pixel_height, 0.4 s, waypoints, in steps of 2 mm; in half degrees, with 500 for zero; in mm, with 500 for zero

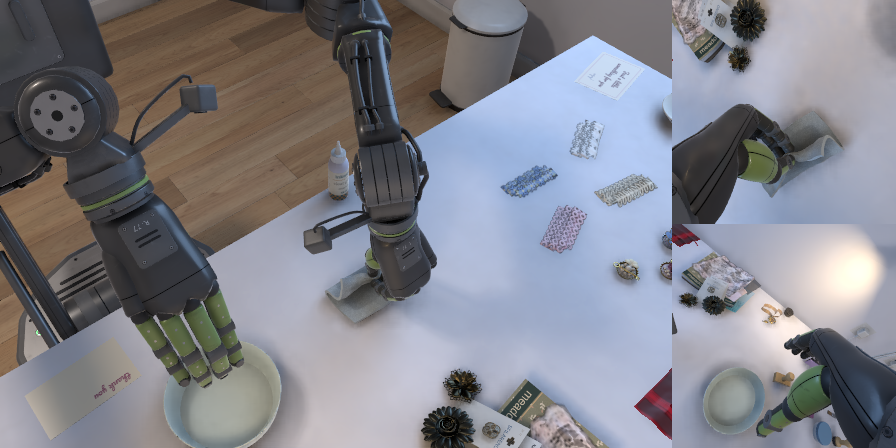R -137 505 288, 0 100 0, 61 0 -79, 96, tips 15 -12 123, 21 106 124, 4 106 125, -13 107 122, -28 104 102. L 53 703 463, -23 86 46, -55 -50 67, 0, tips 15 -40 124, 21 -55 125, 4 -54 124, -12 -50 122, -27 -52 109. Camera 1484, 0 78 62, 100 1 0

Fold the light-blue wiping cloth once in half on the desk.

R197315490500500500500 L379279390t502485495i499509497m500502499r500500500l500500500
